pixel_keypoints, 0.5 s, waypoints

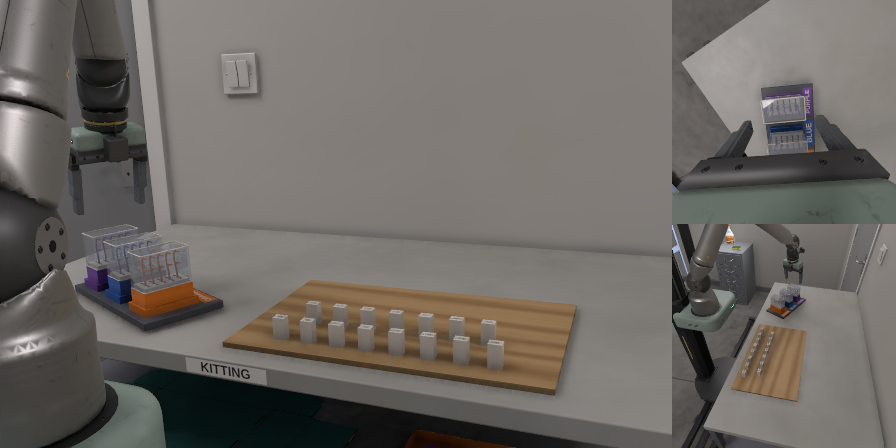R -367 -38 1102, -7 93 36, 75 -19 63, 92. Base. Camera 359, -5 -97 -23

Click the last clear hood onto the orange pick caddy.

R270377511240493512305475511 B500500500
